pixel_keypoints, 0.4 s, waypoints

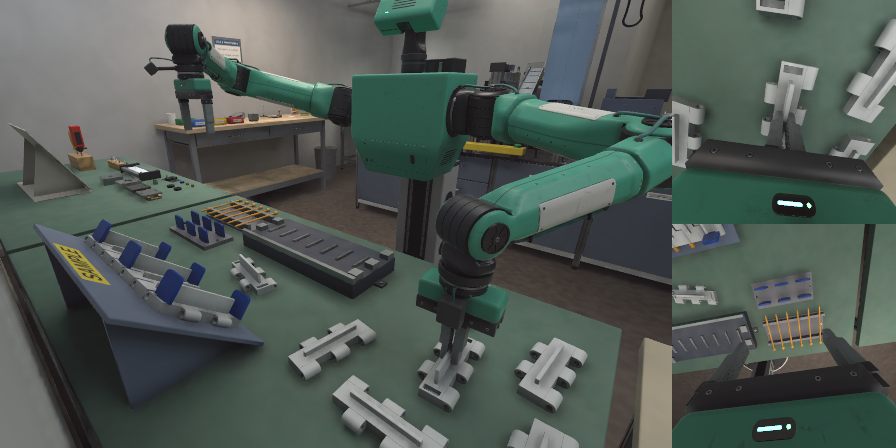R -372 -262 912, 0 93 38, -75 -25 62, 110. L 176 196 513, 0 93 38, 78 24 -58, 5. Base. Camera 409, 0 -93 -38

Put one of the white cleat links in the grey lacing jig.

R355283500 L627508456621623465608617456 B500500500
